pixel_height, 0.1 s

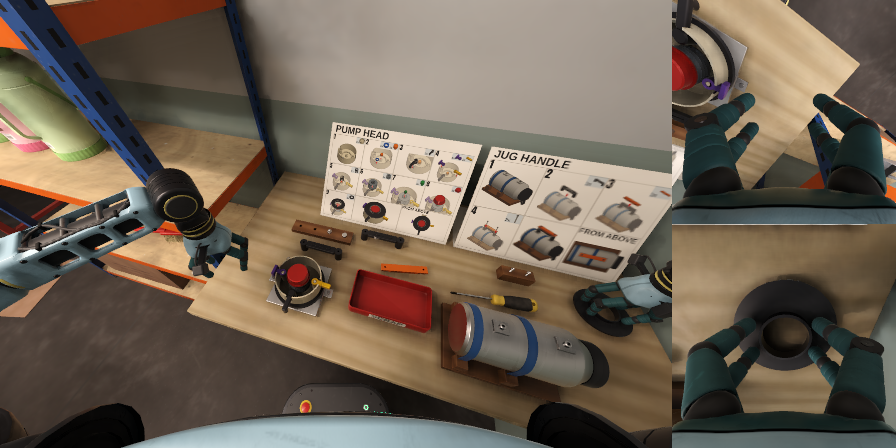R 678 573 196, 0 100 0, 96 0 -29, 57, tips 19 -37 131, 19 37 131, -19 37 131, -19 -37 131. L -260 473 269, 0 100 1, -97 0 -23, 59, tips 19 38 131, 19 -38 131, -19 -38 131, -19 38 131. Base. Camera 598, 0 77 64, 100 0 0

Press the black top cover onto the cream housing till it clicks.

R606308023500500500493t500506500i500494500m500494500r500506500 L226262125500500500501t500500500i500500500m500500500r500500500 B500500500
